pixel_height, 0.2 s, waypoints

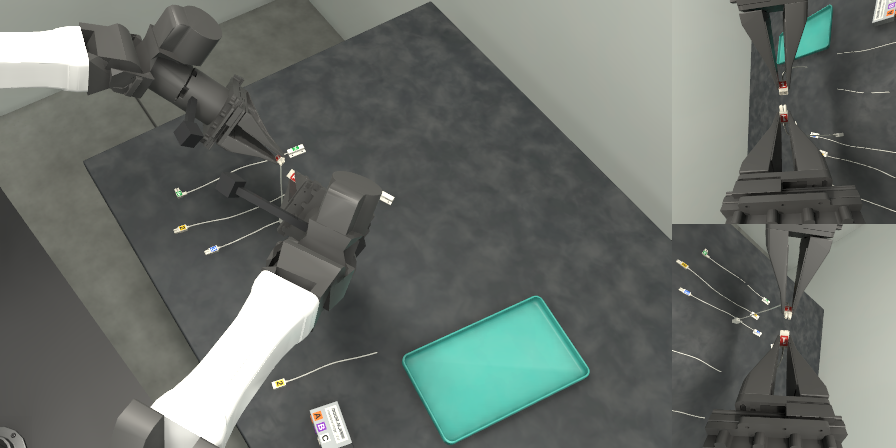R -25 776 520, -4 58 82, 57 -66 49, 10. L -55 776 561, 80 56 -21, -59 66 -48, 9. Camera 1063, 3 86 51, 100 -4 0

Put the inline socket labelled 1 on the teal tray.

R295179287499499501490 L284164277498501499491
